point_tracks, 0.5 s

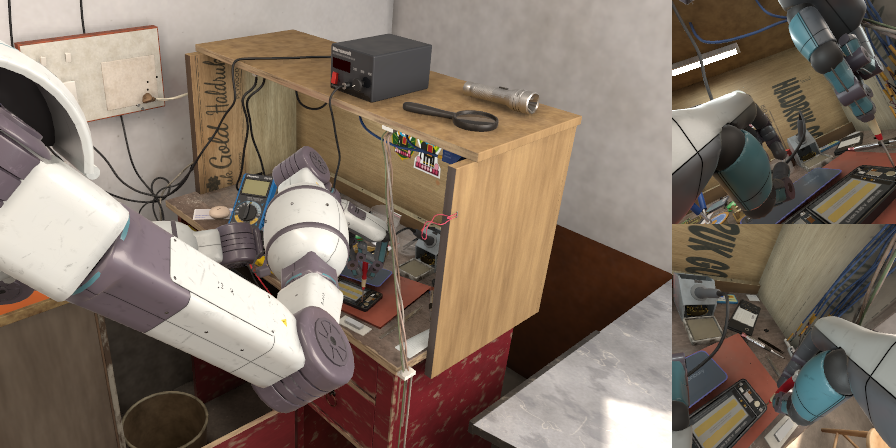R 59 95 1369, 3 86 50, 98 6 -17, 0, tips 22 44 152, 24 70 155, 9 56 79. L 24 67 1494, 71 49 50, -59 81 5, 0, tips 24 -45 133, 27 -72 136, 9 -54 92. Base. Camera 1592, 3 -88 -47
0: (363.6, 218.7, 1.309)
1: (359.2, 269.4, 1.371)
2: (368.9, 270.2, 1.368)
3: (0.022, 0.044, 0.152)
4: (0.024, 0.070, 0.155)
5: (0.009, 0.056, 0.079)
10: (306.1, 226.9, 1.434)
11: (343.1, 256.8, 1.494)
12: (348.4, 249.6, 1.493)
13: (0.024, -0.045, 0.133)
14: (0.027, -0.072, 0.136)
15: (0.009, -0.054, 0.092)
base: (0.000, 0.000, 0.000)

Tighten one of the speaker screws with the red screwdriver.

0: (368.8, 219.4, 1.307)
1: (362.1, 271.6, 1.364)
2: (368.1, 267.4, 1.377)
3: (0.024, 0.057, 0.148)
4: (0.026, 0.056, 0.150)
10: (306.2, 227.1, 1.433)
11: (343.2, 257.0, 1.494)
12: (348.5, 249.8, 1.493)
15: (0.009, -0.054, 0.093)
